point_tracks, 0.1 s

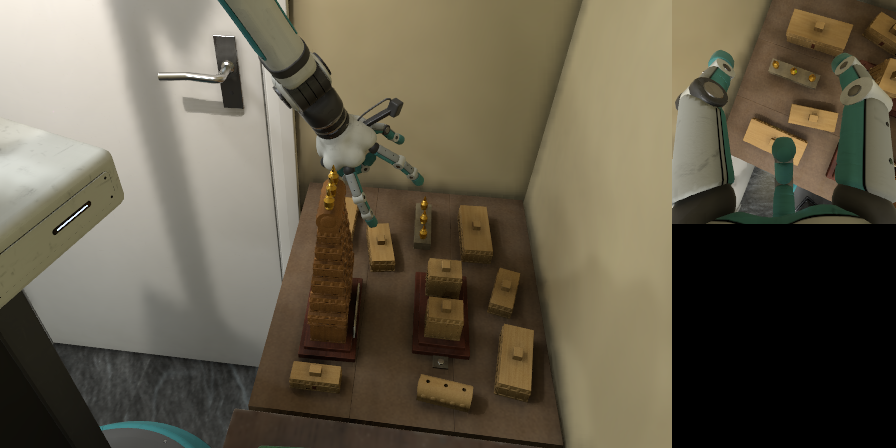R 63 -81 1000, 45 51 74, -55 80 -22, 119, tips 0 -92 146, 85 -27 146, 53 72 146, 12 -17 93, -86 -28 146. Base. Camera 753, 0 -74 -67
0: (340.6, 135.9, 0.912)
1: (391.0, 147.5, 1.015)
2: (348.8, 208.9, 0.985)
3: (0.000, -0.092, 0.146)
4: (0.085, -0.027, 0.146)
5: (0.053, 0.072, 0.146)
6: (0.012, -0.017, 0.093)
7: (-0.086, -0.028, 0.146)
base: (0.000, 0.000, 0.000)

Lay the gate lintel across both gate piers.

0: (308.6, 132.2, 0.951)
1: (367.5, 153.7, 1.038)
2: (314.2, 205.6, 1.016)
3: (0.000, -0.093, 0.146)
4: (0.084, -0.027, 0.147)
